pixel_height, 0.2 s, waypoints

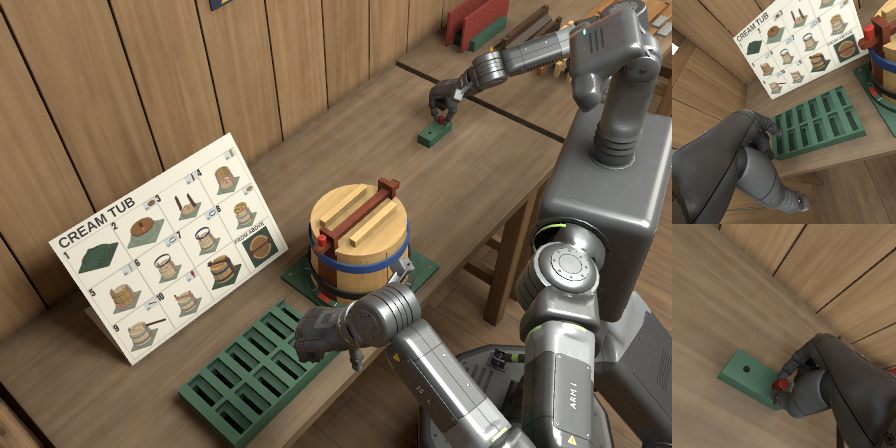R 235 1101 1352, -2 100 2, -74 -3 67, 4, tips 15 33 125, 16 60 126, 6 43 74, -10 40 65, -21 39 59. L -48 913 543, 0 100 0, 89 0 -46, 59, tips 15 4 124, 15 -97 126, 6 -44 74, -10 -40 66, -21 -39 60. Base. Camera 1146, -3 74 67, 100 4 0

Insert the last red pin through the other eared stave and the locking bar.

R440117046500500500496t501511496i501490496m500500497r500500497l501500497 L327351233500500500499t500500500i500501500m500500500r500500500l500500500 B500500500
